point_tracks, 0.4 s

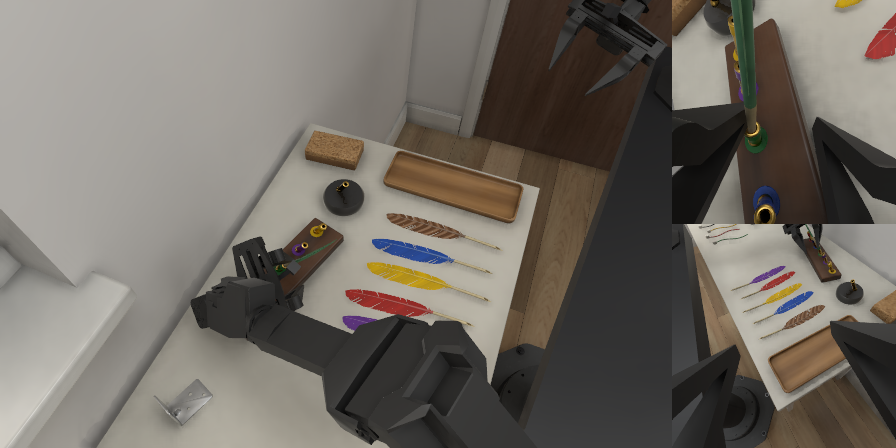R 366 -228 760, -63 76 18, -71 -65 28, 66. L -72 85 809, 34 -10 93, 36 93 -3, 43. Camera 754, -3 -58 -81
0: (628.0, 11.2, 0.738)
1: (595.0, 92.0, 0.748)
2: (548.2, 60.6, 0.772)
10: (255.2, 291.6, 0.697)
11: (298.0, 292.4, 0.808)
12: (284.6, 256.9, 0.810)

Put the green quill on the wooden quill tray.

0: (627.9, 11.2, 0.738)
1: (594.9, 91.9, 0.748)
2: (548.1, 60.6, 0.772)
10: (247.9, 283.6, 0.689)
11: (291.2, 286.3, 0.801)
12: (277.9, 250.8, 0.803)
